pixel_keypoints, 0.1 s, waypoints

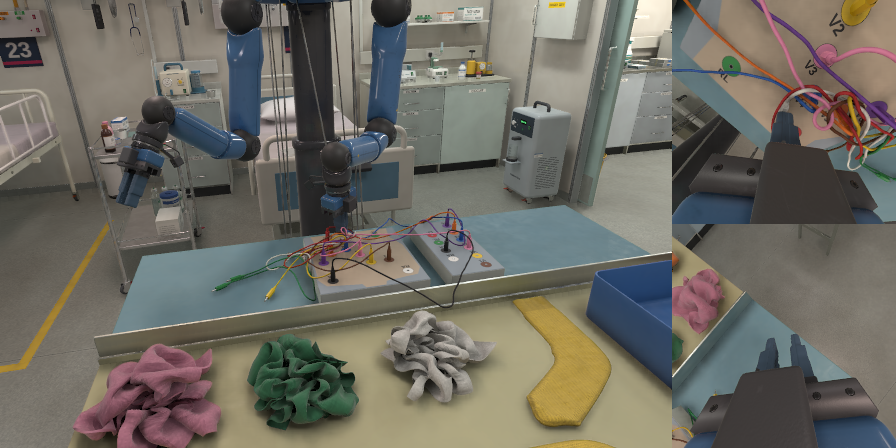R -484 -55 1047, -27 95 -13, -86 -19 47, 21. L 16 18 1255, 8 84 54, -63 46 -62, 0. Base. Camera 630, -3 -91 -42

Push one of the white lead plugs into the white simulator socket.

R310391500299465500288460500 L504453503502515497511504508 B500501500
